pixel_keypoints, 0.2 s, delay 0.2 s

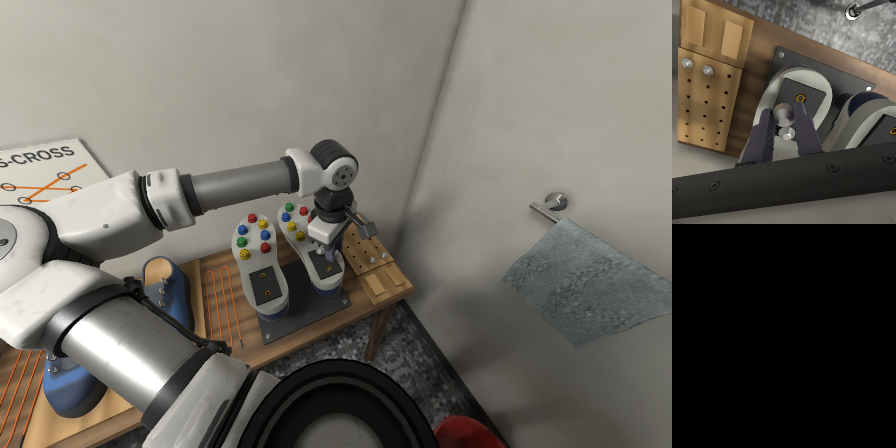R -4 62 545, 1 69 72, -52 62 -59, 21. Base. Camera 640, 0 -70 -72

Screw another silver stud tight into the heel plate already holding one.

R491498498491547489492558508 B500500500
